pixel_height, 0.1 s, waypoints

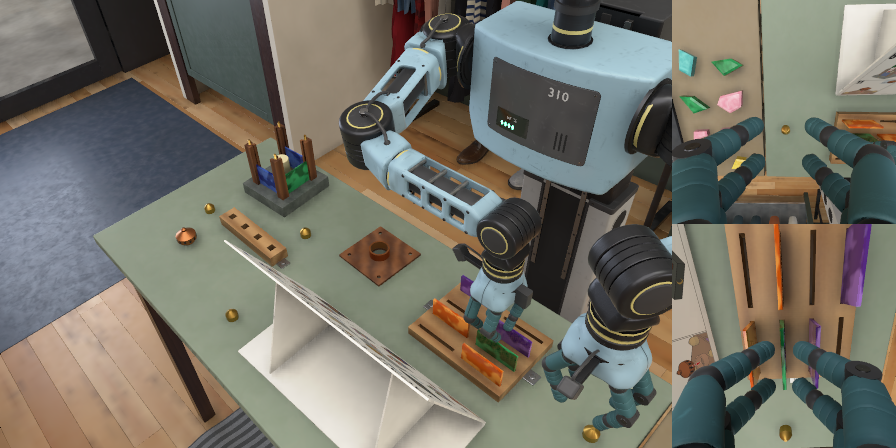R 187 793 594, 0 100 2, 77 -1 64, 15, tips 19 -15 131, 19 15 131, -19 15 131, -19 -16 131. L 242 644 368, 0 100 0, -67 0 74, 34, tips 19 25 131, 19 -25 131, -19 -25 131, -19 25 131. Base. Camera 895, -6 67 74, 100 10 0

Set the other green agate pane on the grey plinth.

R499328099498496500499t500500500i500500500m500499500r500500500 L587395251500500500499t500500500i500500500m500500500r500501500 B500500500
